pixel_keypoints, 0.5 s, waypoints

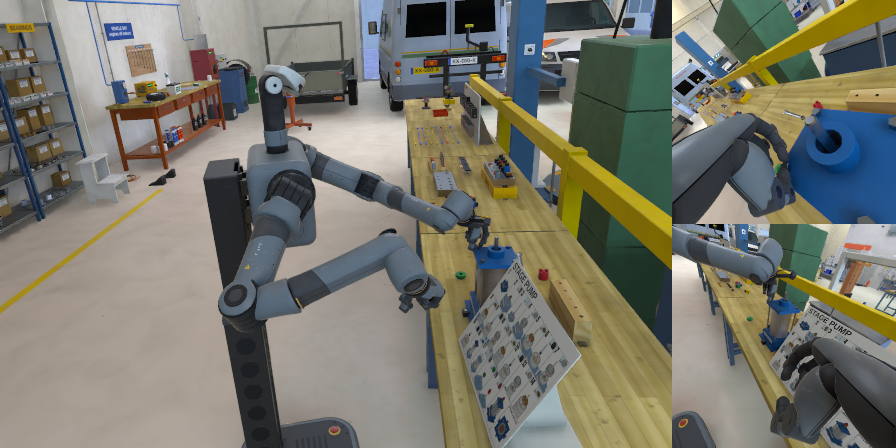R 190 197 1198, -16 72 68, 83 -27 48, 11, tips 17 28 107, 26 65 108, 6 44 75, -13 40 67. L 455 76 1595, 11 89 43, -60 41 -69, 2, tips 17 -33 108, 25 -58 109, 6 -44 75, -13 -40 67. Base. Camera 933, -7 -92 -38

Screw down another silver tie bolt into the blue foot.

R591570501571623499583614502t501500500i500500500m500500500r500500500 L639483502639535504641532497t501496498i500503498m500500498r500500498 B500500500
